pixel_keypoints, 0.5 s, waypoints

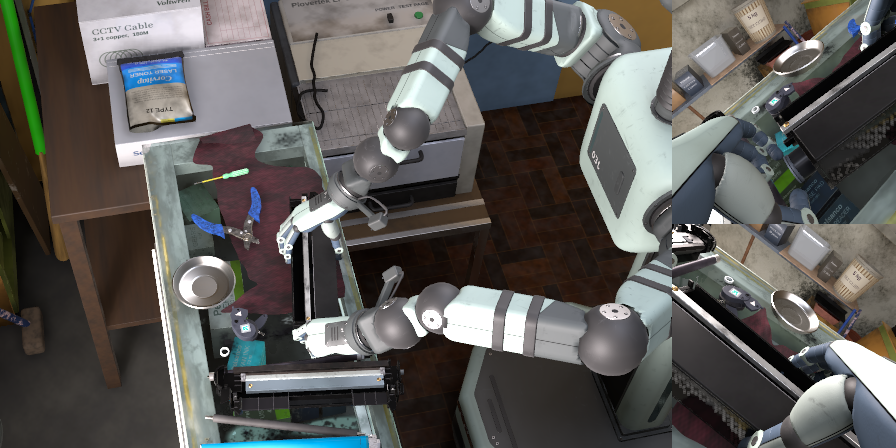R -37 49 1785, -1 77 64, -100 3 -5, 65, tips 12 0 105, 17 78 105, 4 78 105, -10 78 102. L -14 177 1707, -3 29 96, 100 -1 3, 21, tips 14 -16 91, 14 -63 91, 5 -37 60, -8 -34 54. Camera 1500, 2 -59 -80

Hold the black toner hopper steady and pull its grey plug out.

R476457500498543500454545500t499537497i500473498m500486499r500491500 L491642502505666502475666502t500501499i500500500m500500502r500500502
